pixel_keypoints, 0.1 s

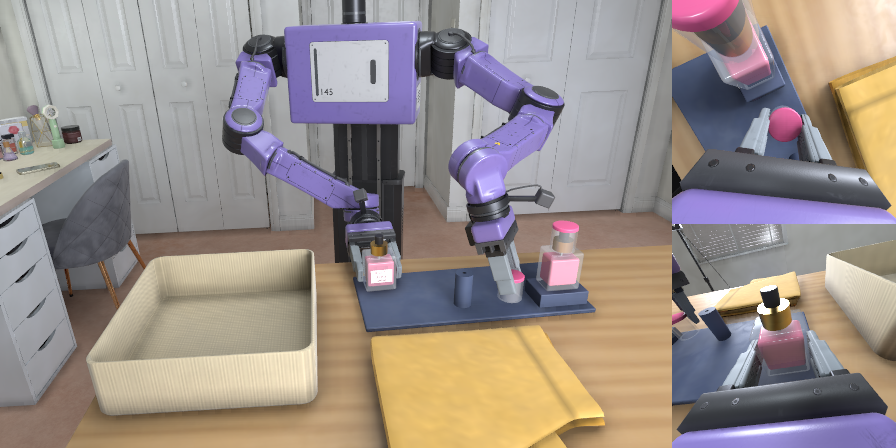R 81 89 943, 12 60 -79, -99 8 -9, 62. L 302 98 862, 33 92 21, -50 35 -79, 40. Camera 491, -4 -92 -39

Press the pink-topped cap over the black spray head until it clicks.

R531511500559567499523573500 L644456496657563498667546485
